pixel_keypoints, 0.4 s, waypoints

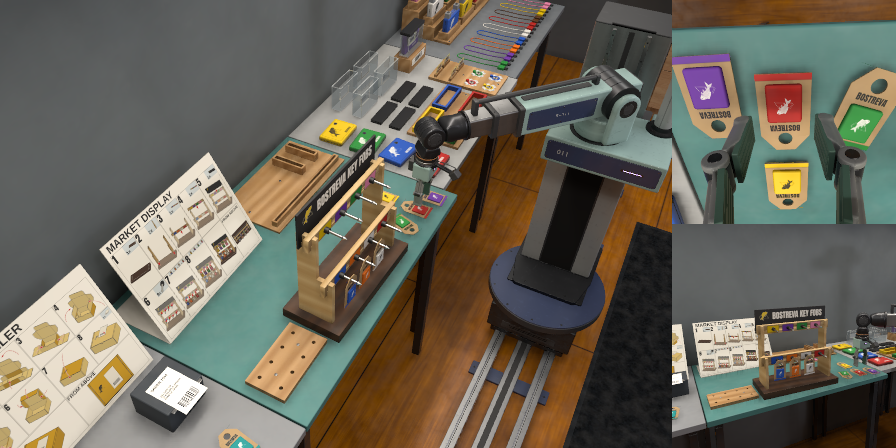R 256 -84 1970, 0 73 69, -48 60 -64, 48. Base. Camera 2148, 0 -73 -68

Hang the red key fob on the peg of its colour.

R587426515588462514579481514 B500500500
